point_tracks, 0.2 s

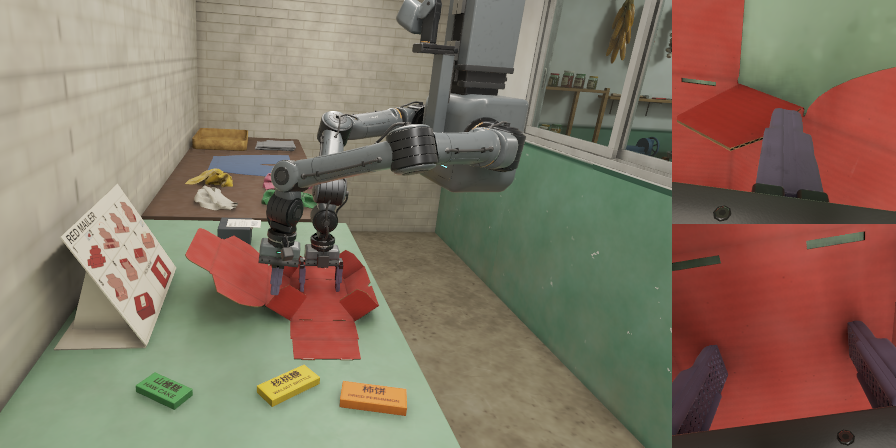R -47 180 1400, -7 94 32, 99 2 15, 93. L -151 160 1196, -15 94 32, -99 -12 -12, 0. Base. Camera 643, 7 -94 -32
0: (321.2, 246.8, 1.361)
1: (299.3, 285.1, 1.392)
2: (337.9, 285.2, 1.408)
10: (279.8, 242.7, 1.158)
11: (270.1, 286.9, 1.195)
12: (278.2, 287.8, 1.198)
base: (0.000, 0.000, 0.000)

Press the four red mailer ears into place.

0: (321.3, 249.5, 1.366)
1: (299.5, 287.6, 1.397)
2: (338.1, 287.7, 1.413)
10: (289.5, 242.1, 1.159)
11: (278.3, 286.1, 1.196)
12: (286.4, 287.1, 1.198)
